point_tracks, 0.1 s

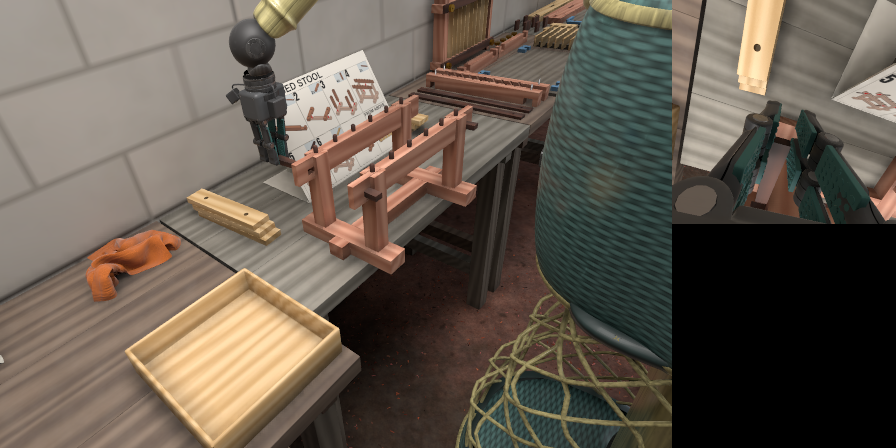R -138 -158 987, 9 80 59, 63 -50 59, 18. Base. Camera 1438, -10 -80 -59
0: (262.4, 98.9, 0.917)
1: (266.4, 155.0, 0.976)
2: (278.7, 148.0, 0.999)
base: (0.000, 0.000, 0.000)

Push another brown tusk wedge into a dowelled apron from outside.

0: (265.2, 99.3, 0.911)
1: (271.8, 154.2, 0.975)
2: (278.7, 150.2, 0.988)
